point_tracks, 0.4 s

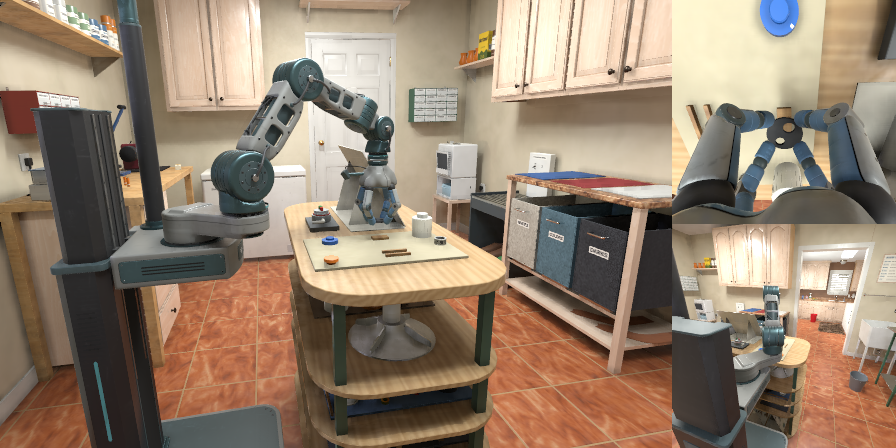R 125 -19 1205, 2 97 24, 59 -21 78, 44, tips 0 -30 157, 32 0 157, 0 32 157, -31 0 157. Base. Camera 356, -2 -97 -25
0: (376.7, 177.0, 1.176)
1: (371.1, 218.9, 1.181)
2: (381.9, 214.7, 1.230)
3: (0.000, -0.030, 0.157)
4: (0.032, 0.000, 0.157)
5: (0.000, 0.032, 0.157)
6: (-0.031, 0.000, 0.157)
base: (0.000, 0.000, 0.000)

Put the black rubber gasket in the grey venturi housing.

0: (342.8, 172.1, 1.163)
1: (337.2, 213.7, 1.178)
2: (349.9, 211.1, 1.206)
3: (0.000, -0.024, 0.155)
4: (0.021, 0.000, 0.153)
5: (0.000, 0.021, 0.153)
6: (-0.020, 0.000, 0.153)
